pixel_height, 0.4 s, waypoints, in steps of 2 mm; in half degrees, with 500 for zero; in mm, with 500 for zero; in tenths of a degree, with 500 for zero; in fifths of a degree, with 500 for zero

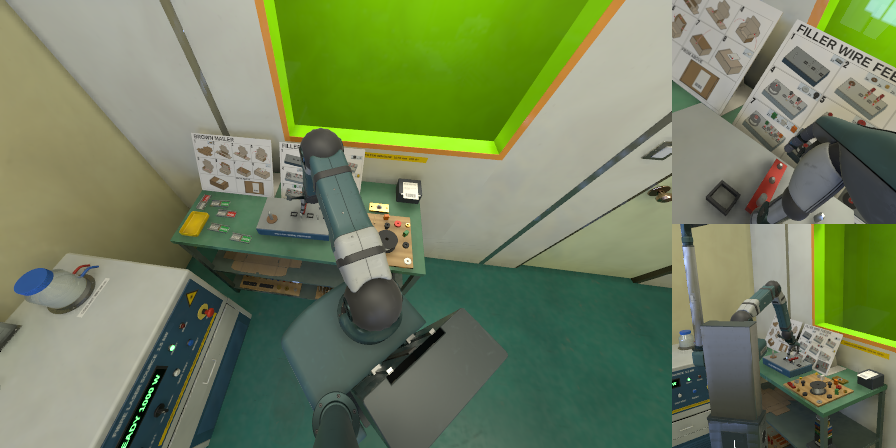R -159 842 694, -29 96 1, 2 0 100, 56, tips 15 0 125, 15 96 125, 6 45 64. Base. Head -35 56. Camera 1797, 0 83 56, 100 0 0

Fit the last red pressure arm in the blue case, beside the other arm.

R302201480500500500504t501497500i500501500m500499505 B500500500
